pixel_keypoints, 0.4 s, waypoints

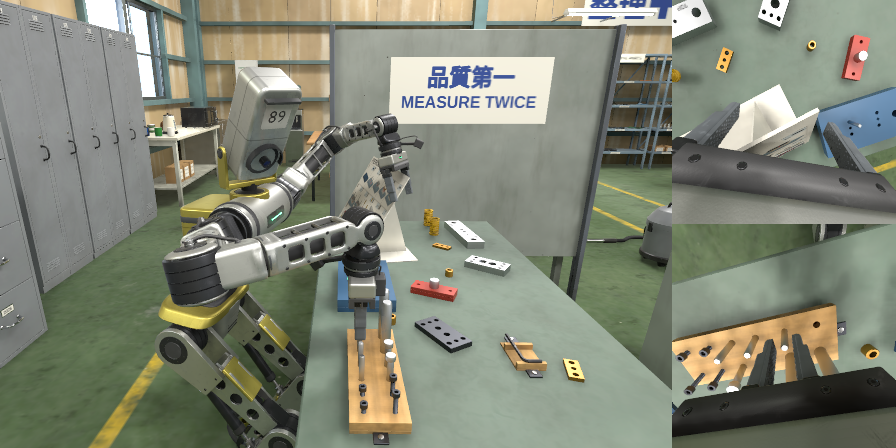R 46 202 822, 0 95 30, 1 -30 95, 22. L 197 -91 1287, 25 96 14, -51 25 -82, 110. Base. Camera 509, 0 -95 -30

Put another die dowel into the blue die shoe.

R524574503 L555395500 B500500500
